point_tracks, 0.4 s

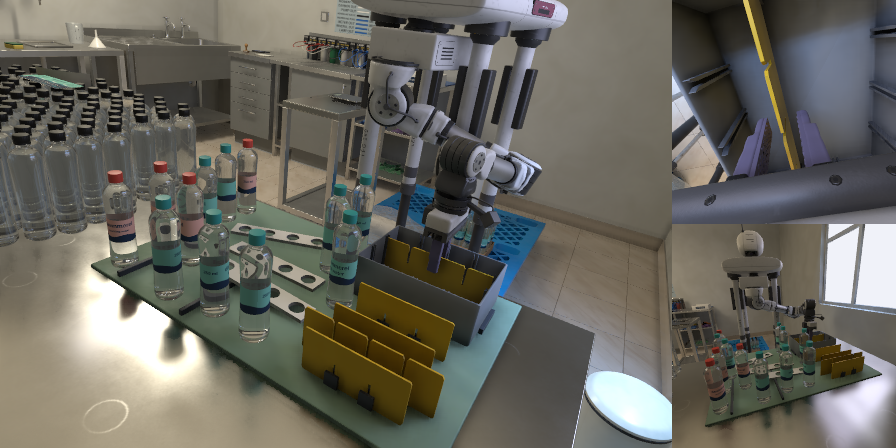R 204 78 894, -11 89 43, -55 31 -78, 28. Base. Camera 513, 11 -90 -43
0: (448.9, 207.6, 0.842)
1: (440.2, 257.1, 0.913)
2: (431.3, 266.1, 0.875)
base: (0.000, 0.000, 0.000)

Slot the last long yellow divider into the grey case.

0: (450.8, 199.8, 0.835)
1: (441.8, 250.3, 0.906)
2: (432.9, 259.0, 0.869)
